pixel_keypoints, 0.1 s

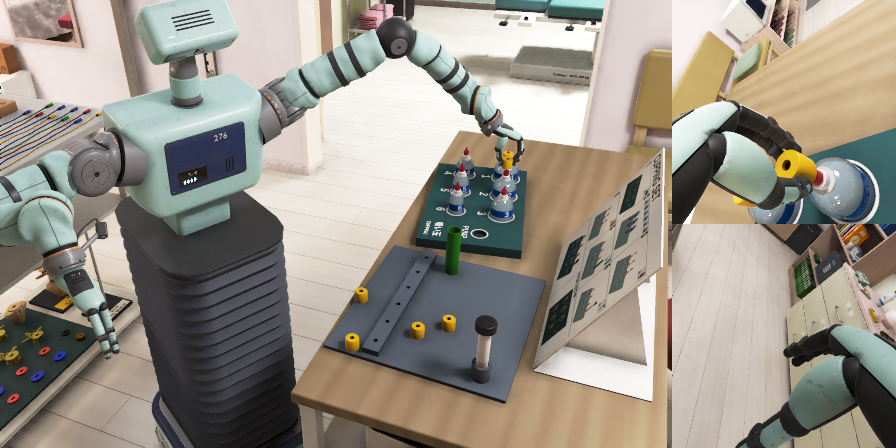R -380 176 1047, 3 84 54, 59 42 -69, 81, tips 13 -10 103, 18 89 104, 3 90 105. L 458 -168 1722, 4 85 52, -98 14 -14, 20, tips 13 -21 104, 21 -53 106, 5 -55 105. Base. Camera 925, -3 -85 -53

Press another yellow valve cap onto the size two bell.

R248572500 L673348505665411504674409503t502486496i498509497m500506498 B500500500
